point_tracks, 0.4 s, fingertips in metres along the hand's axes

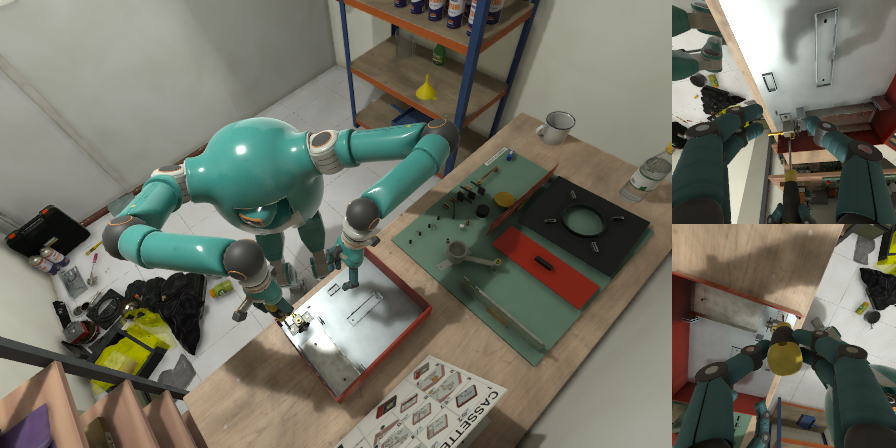R -146 197 817, 8 57 82, -88 -34 32, 22, tips 0 -21 144, 12 17 145, -12 19 146. L 11 136 908, -20 66 72, 43 72 -55, 46, tips 0 32 145, 12 -31 147, -12 -31 146. Base. Camera 972, -13 -54 -83
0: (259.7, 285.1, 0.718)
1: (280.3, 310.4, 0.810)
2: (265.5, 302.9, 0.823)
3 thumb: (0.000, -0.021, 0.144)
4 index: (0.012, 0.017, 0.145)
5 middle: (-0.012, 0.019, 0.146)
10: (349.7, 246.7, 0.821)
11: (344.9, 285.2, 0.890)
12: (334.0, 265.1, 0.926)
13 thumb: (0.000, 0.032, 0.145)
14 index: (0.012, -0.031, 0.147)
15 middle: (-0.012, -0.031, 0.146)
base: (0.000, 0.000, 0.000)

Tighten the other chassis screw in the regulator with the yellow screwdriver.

0: (259.2, 284.5, 0.719)
1: (279.1, 306.4, 0.815)
2: (267.6, 307.0, 0.817)
3 thumb: (0.000, 0.015, 0.124)
4 index: (0.012, -0.013, 0.129)
5 middle: (-0.012, -0.009, 0.132)
10: (349.8, 246.6, 0.821)
11: (345.0, 285.1, 0.890)
12: (334.1, 265.1, 0.926)
15 middle: (-0.012, -0.030, 0.146)
